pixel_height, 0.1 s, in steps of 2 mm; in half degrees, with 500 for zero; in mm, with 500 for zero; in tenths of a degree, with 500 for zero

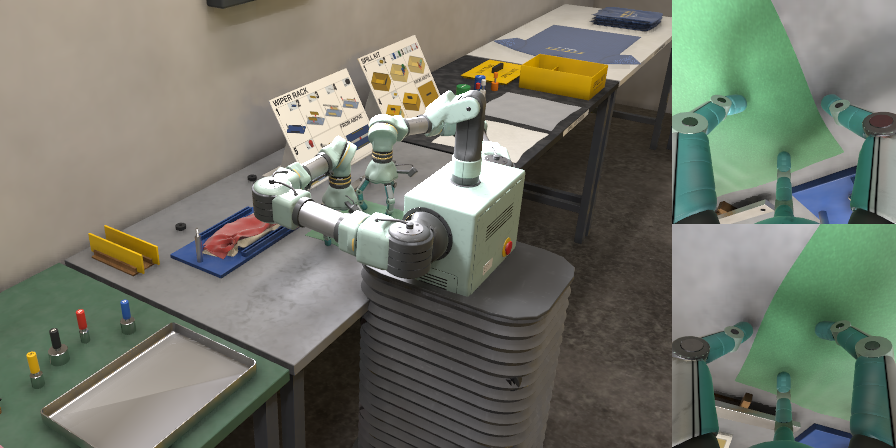R 133 987 1938, 0 100 0, -60 -1 -80, 75, tips 0 -46 146, 40 22 146, -40 22 146. L 12 987 1774, 0 100 0, -59 1 -80, 89, tips 0 53 147, 45 -26 146, -46 -26 147. Base. Camera 1822, 0 48 88, 100 0 0

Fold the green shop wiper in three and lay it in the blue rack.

R380206416500500500491t500508500i493497500m507497500 L339233416499500500491t500492500i493504500m507504500 B500500500
